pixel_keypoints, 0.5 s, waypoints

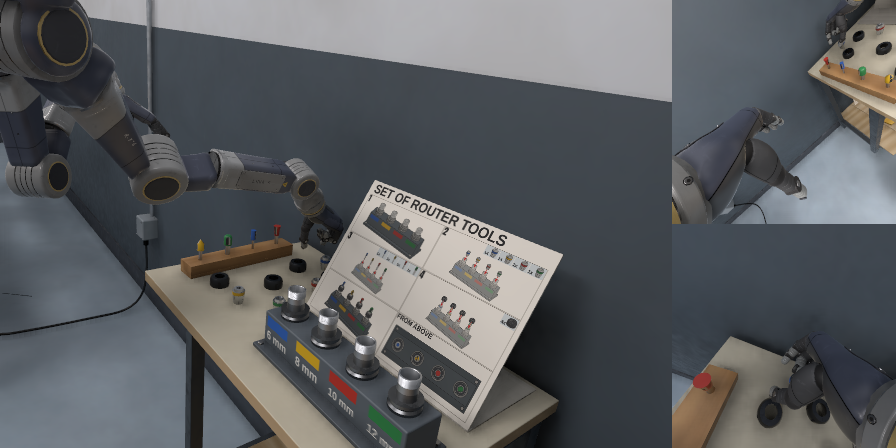R -52 45 1246, -29 78 56, 81 -12 58, 25, tips 15 19 125, 15 74 125, 6 44 74, -10 40 66, -22 39 59. L -486 -182 1267, -11 94 34, -89 6 -46, 96, tips 15 12 123, 21 -106 124, 4 -106 125, -13 -107 122, -28 -104 102. Base. Camera 529, 11 -93 -34

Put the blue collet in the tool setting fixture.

R478456522473532487484524501t500500500i500500499m500500499r500500500l500500500 L304317500 B500500500
